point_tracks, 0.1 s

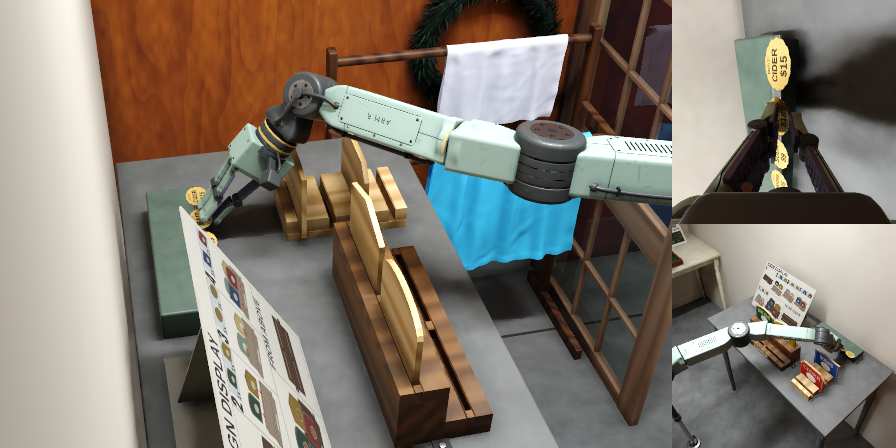R -192 -23 1549, -64 68 35, 73 42 54, 13. Base. Camera 1006, 2 -79 -62
0: (259.8, 155.1, 1.507)
1: (204.3, 204.2, 1.540)
2: (221.3, 213.1, 1.558)
base: (0.000, 0.000, 0.000)

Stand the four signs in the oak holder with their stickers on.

0: (259.5, 153.8, 1.505)
1: (203.9, 203.0, 1.538)
2: (220.9, 212.0, 1.556)
